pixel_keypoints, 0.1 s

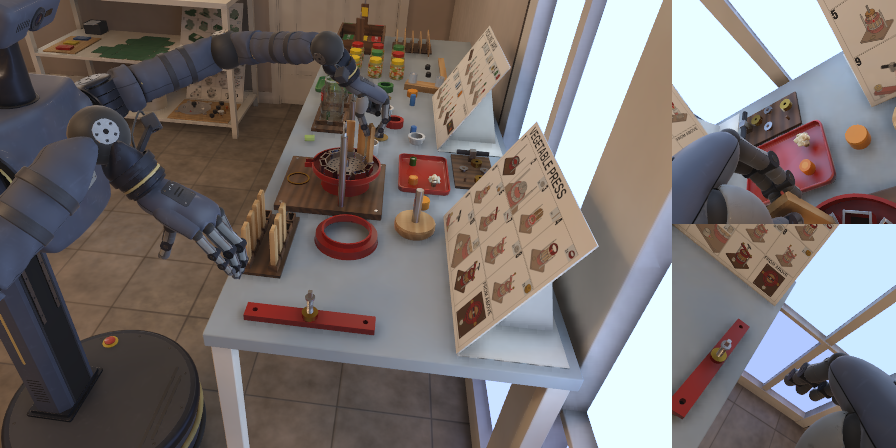R -199 48 747, -4 81 59, 99 11 -8, 96, tips 15 -12 123, 21 106 124, 4 106 125, -13 107 122, -28 104 102. L 86 -225 1210, 0 82 58, -99 7 -10, 6, tips 15 -37 124, 23 -58 125, 7 -57 125, -10 -43 56, -22 -41 51. Base. Camera 689, 4 -81 -59

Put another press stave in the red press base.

R356445500 L537293505530365505538364504t500490497i499504498m500506497r500500500l501500500 B500500500
